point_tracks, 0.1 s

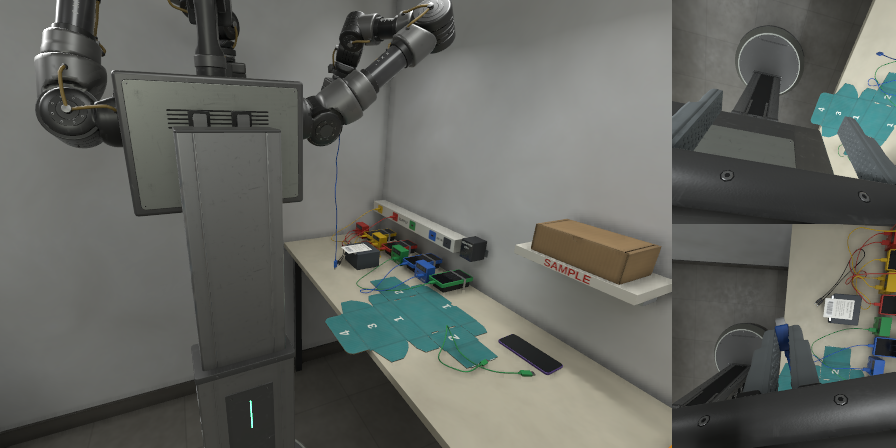R -17 -374 1185, -29 77 57, 75 -19 64, 11. L -308 -323 964, -3 95 32, 90 -11 42, 110. Base. Camera 653, 3 -95 -32
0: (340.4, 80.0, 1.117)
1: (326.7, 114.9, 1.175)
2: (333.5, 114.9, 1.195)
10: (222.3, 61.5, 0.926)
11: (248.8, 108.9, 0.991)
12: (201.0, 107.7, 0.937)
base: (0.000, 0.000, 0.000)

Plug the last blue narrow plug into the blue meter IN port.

0: (340.4, 79.9, 1.117)
1: (327.9, 114.9, 1.179)
2: (332.3, 114.9, 1.192)
10: (222.3, 61.6, 0.926)
11: (248.8, 108.9, 0.991)
12: (201.0, 107.7, 0.937)
